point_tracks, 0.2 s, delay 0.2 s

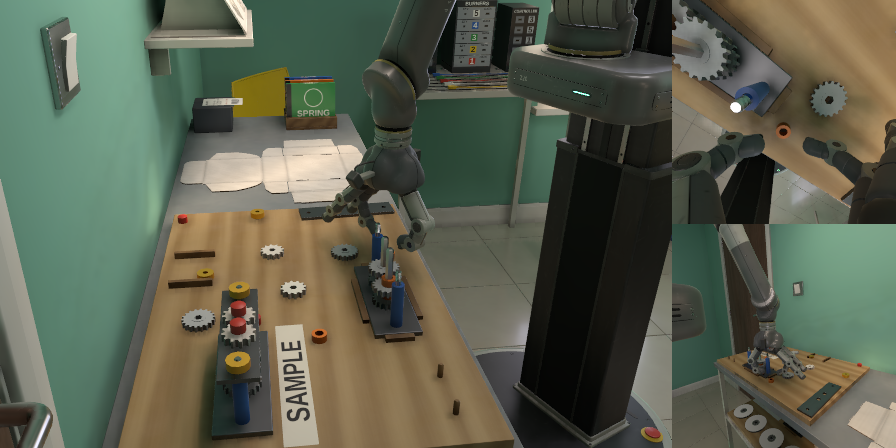R 92 27 1112, 0 90 43, -67 -32 67, 45, tips 0 -35 158, 30 124 157, 0 33 160, -30 125 157. Base. Camera 555, 0 -90 -43
0: (390.5, 174.2, 1.060)
1: (401.6, 245.0, 1.090)
2: (374.4, 232.6, 1.133)
3: (0.000, -0.035, 0.158)
4: (0.030, 0.124, 0.157)
5: (0.000, 0.033, 0.160)
6: (-0.030, 0.125, 0.157)
base: (0.000, 0.000, 0.000)

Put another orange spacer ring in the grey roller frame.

0: (390.0, 184.5, 1.068)
1: (397.1, 252.6, 1.104)
2: (377.7, 243.4, 1.135)
3: (0.000, -0.027, 0.158)
4: (0.030, 0.125, 0.157)
5: (0.000, 0.022, 0.160)
